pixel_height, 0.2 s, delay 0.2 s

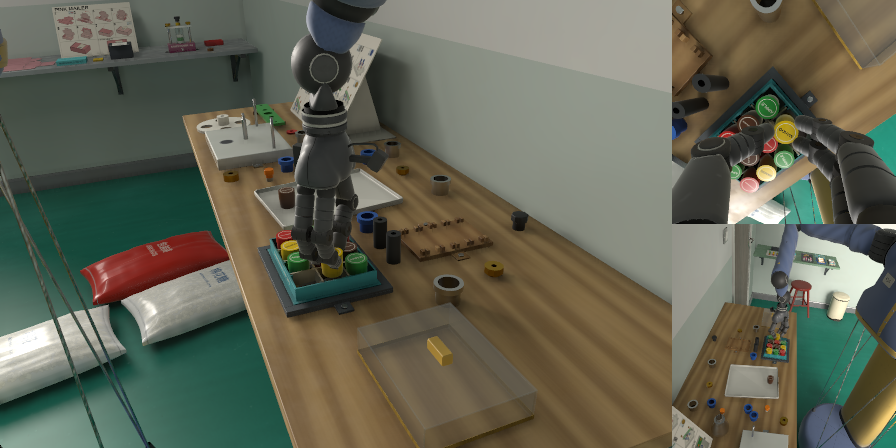R -24 385 692, 0 100 0, -43 0 -90, 24, tips 0 -24 177, 15 23 179, -15 23 179. Camera 460, -2 45 89, 100 4 0

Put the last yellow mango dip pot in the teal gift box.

R330248071500500500485t500506498i500496498m500496498
